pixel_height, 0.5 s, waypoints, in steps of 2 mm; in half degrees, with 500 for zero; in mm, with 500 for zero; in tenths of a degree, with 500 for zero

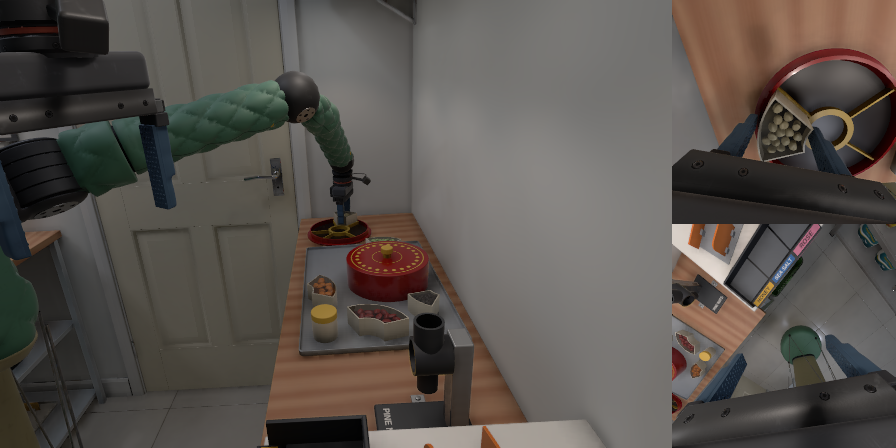R -197 105 325, 0 100 0, -56 0 -83, 110. L 2 528 1466, 0 100 0, -29 0 -96, 72. Base. Camera 1411, -2 35 93, 100 5 0

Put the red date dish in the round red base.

R097213653 L343205464 B500500500
